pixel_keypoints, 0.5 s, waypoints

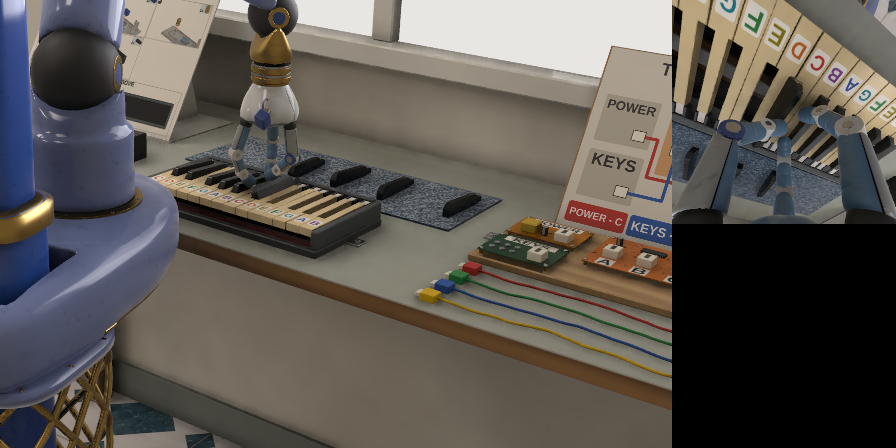R -106 -73 1730, -5 93 35, -83 -24 51, 23, tips 0 -4 138, 24 14 147, -23 14 147. Base. Camera 611, 5 -93 -35

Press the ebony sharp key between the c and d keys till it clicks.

R436319499442435500423427499t500497510i500499500m500500500 B500500500
